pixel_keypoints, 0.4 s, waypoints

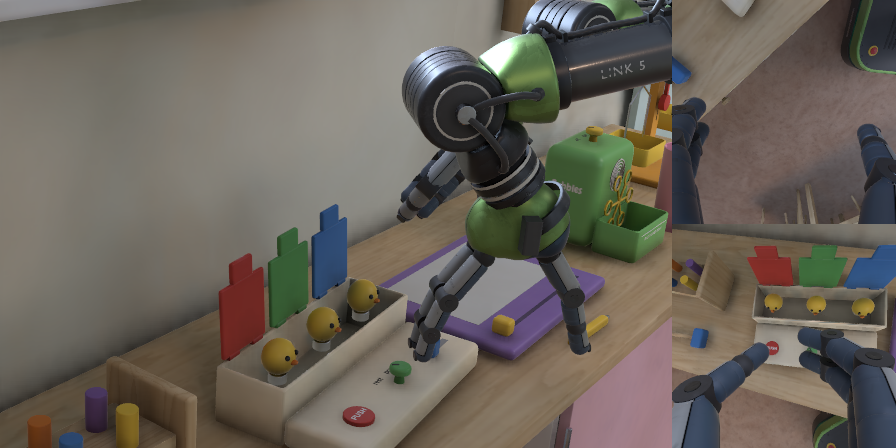R 84 -22 1180, -60 69 40, 32 -26 91, 25, tips 0 -22 146, 12 20 147, -12 20 147. L 149 104 1012, -7 92 38, 99 1 16, 126, tips 0 75 145, 12 -74 147, -12 -74 147. Camera 688, 7 -92 -38

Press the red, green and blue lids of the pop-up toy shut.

R652343500573475498585458501t500500500i500501500m500501500 L677523509
